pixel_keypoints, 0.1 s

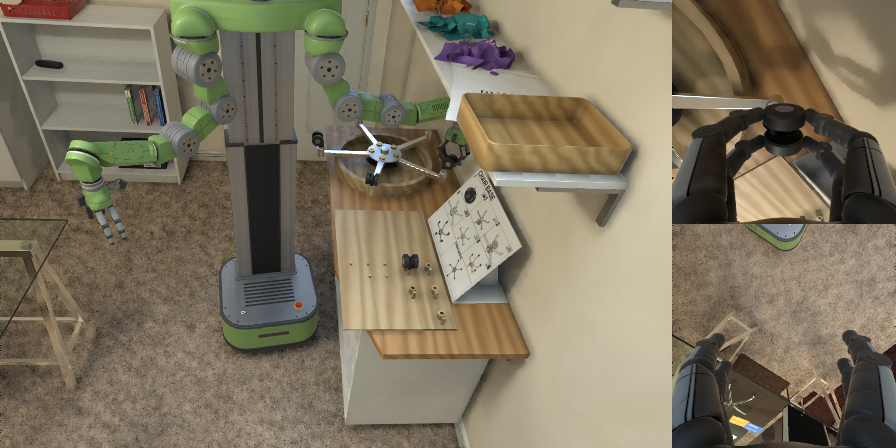R -705 4 1456, -7 75 65, 68 51 -52, 126, tips 18 -74 147, 18 74 147, -18 74 147, -18 -74 147. L 469 -262 1934, -7 75 65, 83 41 -38, 41, tips 19 29 146, 18 -29 145, -18 -29 146, -18 29 146. Base. Camera 1978, 7 -75 -65

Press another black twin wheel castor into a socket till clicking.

R261454500 L620365501618407503608401500t500470488i499544478m499544478r499456478 B500500500
